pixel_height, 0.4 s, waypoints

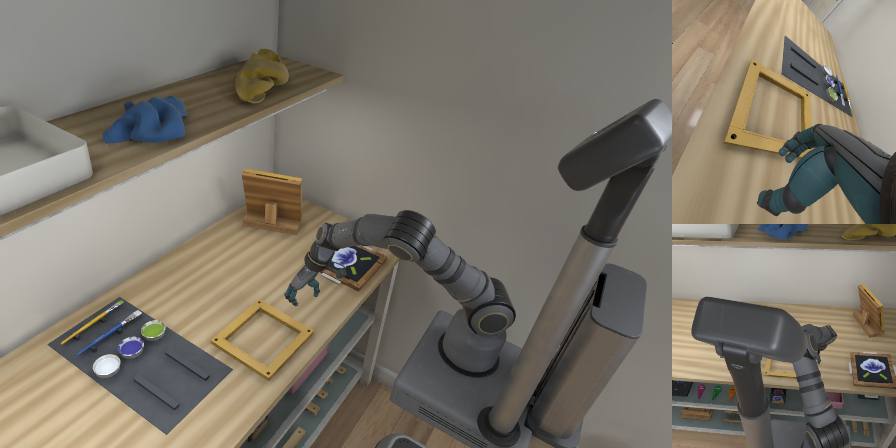R 15 971 995, 20 97 16, -90 25 -36, 49, tips 12 9 104, 17 70 105, 3 70 105. Base. Camera 1049, 6 58 81, 99 -10 0

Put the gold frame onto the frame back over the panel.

R284325086497558516500t500500500i500500500m500500500 B500500500
